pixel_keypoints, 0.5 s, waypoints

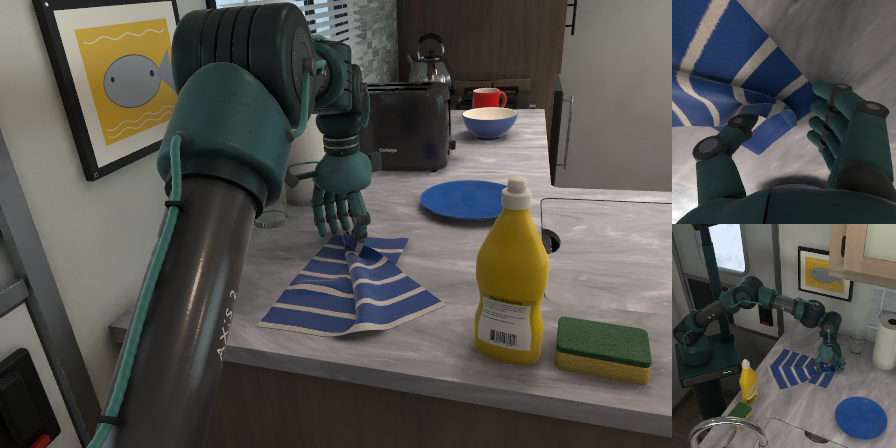R 23 12 912, 9 91 41, -40 -35 85, 60, tips 0 -40 144, 35 38 146, 12 38 147, -12 38 147, -35 38 147. Camera 1331, -8 -91 -41

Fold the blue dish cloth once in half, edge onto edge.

R503411505519520502499495507t500500500i500499500m500500499r500501500l500499500
